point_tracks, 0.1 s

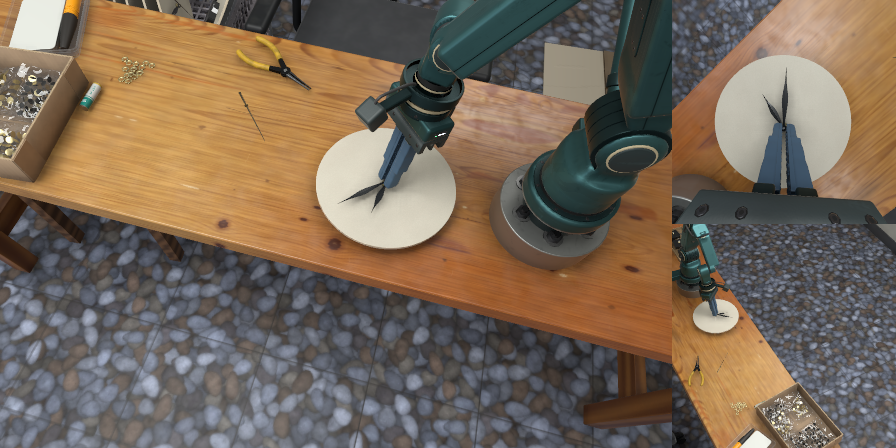R 74 -68 636, -18 51 84, -47 -80 39, 5. Camera 1293, 4 -46 -89
0: (417.3, 112.4, 0.535)
1: (393.1, 181.1, 0.631)
2: (384.0, 167.6, 0.641)

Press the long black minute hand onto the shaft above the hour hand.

0: (414.8, 111.8, 0.532)
1: (393.6, 181.1, 0.629)
2: (383.5, 166.2, 0.639)
